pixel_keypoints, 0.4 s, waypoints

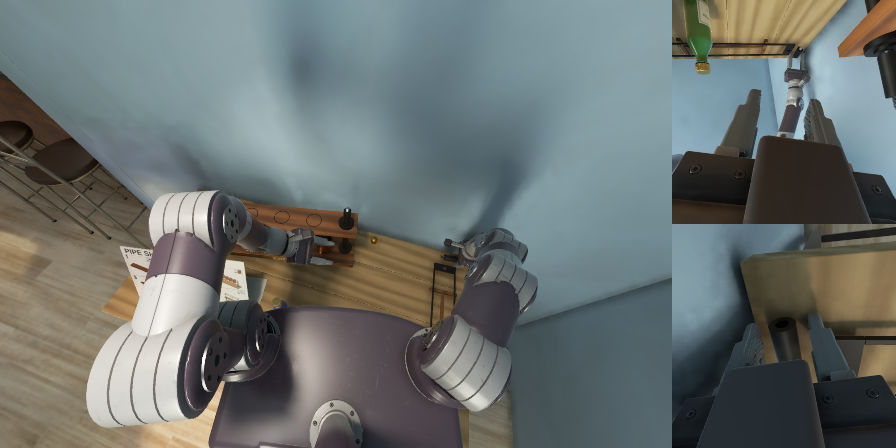R 513 150 1039, 4 37 93, -21 91 -36, 48. L -25 87 735, 76 24 60, 9 -96 27, 46. Base. Camera 974, 0 -54 -84

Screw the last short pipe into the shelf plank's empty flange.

R632540500619546494619557506 L456530500 B500500500
